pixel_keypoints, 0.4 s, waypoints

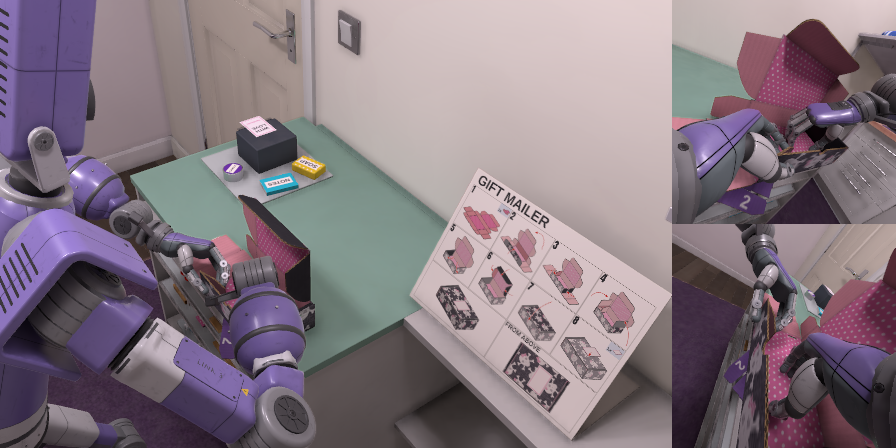R -158 177 1353, 6 76 65, -19 -63 75, 45, tips 15 17 125, 21 77 125, 4 78 126, -13 78 122. L -256 126 1378, 37 87 -31, -91 27 -33, 19, tips 15 -36 125, 21 -73 125, 4 -67 125, -13 -58 122. Base. Camera 1817, 1 -77 -64

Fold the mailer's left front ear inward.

R412576504423660502419622505t500494500i500498500r500500500 L356515500369594502379590498t503478490i500513497m500506498r500493500 B500500500
